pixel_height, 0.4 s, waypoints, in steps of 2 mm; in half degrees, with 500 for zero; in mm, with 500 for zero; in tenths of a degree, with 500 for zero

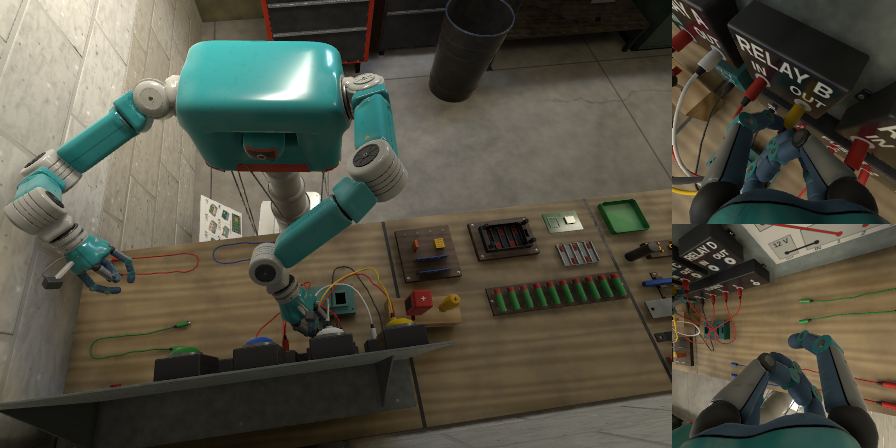R -463 752 199, 41 80 -43, -56 60 57, 0, tips 0 22 80, 15 0 123, 0 -7 98, -15 0 123. L -32 823 104, 47 69 -55, -20 -52 -83, 0, tips 0 -22 80, 9 0 119, 0 8 98, -10 0 121. Base. Camera 1860, 1 91 42, 100 -1 0

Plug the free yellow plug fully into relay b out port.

R121283554500500500500t500501505i500500500m500490489r500500500 L317336518501500494500t500499505i483500490m500509489r518500488 B500500500
